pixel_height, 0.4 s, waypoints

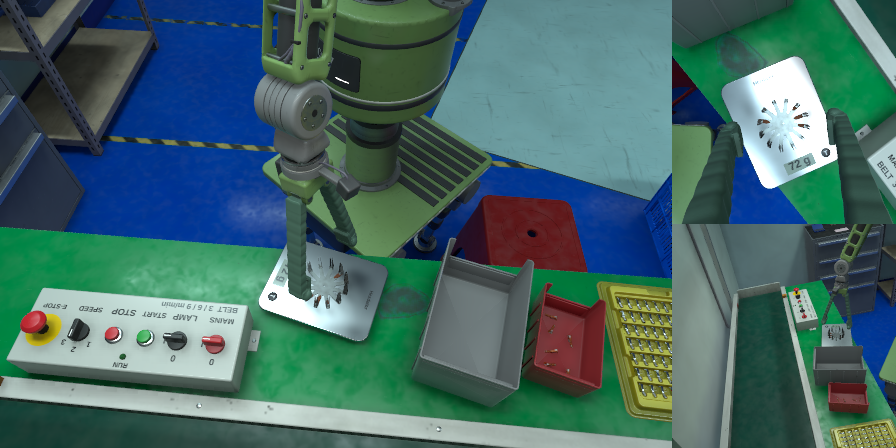R -19 705 413, 11 98 -16, -57 -7 -82, 119. Camera 813, 0 82 58, 100 0 0

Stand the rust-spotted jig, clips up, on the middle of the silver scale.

R327220182488500502500
